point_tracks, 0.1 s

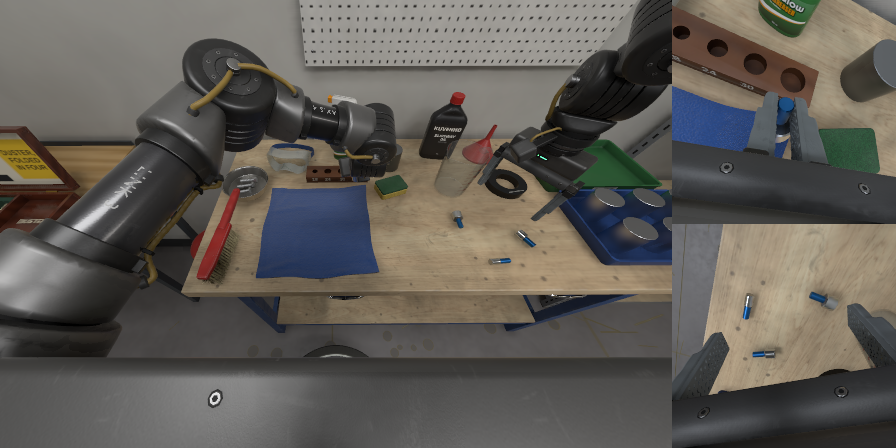R 360 -59 463, 0 58 81, -57 -67 48, 110. L 63 -174 683, -2 -18 98, 98 -18 -1, 13. Base. Head 0 54. Camera 1460, 0 -58 -81
0: (555.4, 144.1, 0.365)
1: (540.8, 214.9, 0.432)
2: (481.3, 176.6, 0.494)
10: (361.0, 162.8, 0.565)
11: (361.1, 165.0, 0.683)
12: (350.3, 167.1, 0.683)
base: (0.000, 0.000, 0.000)
head: (-0.001, 0.951)

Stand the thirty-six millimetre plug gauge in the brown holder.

0: (555.5, 144.0, 0.365)
1: (540.9, 214.9, 0.432)
2: (481.3, 176.5, 0.494)
10: (363.2, 166.1, 0.575)
11: (361.8, 167.9, 0.693)
12: (355.2, 167.9, 0.693)
head: (0.002, 0.951)
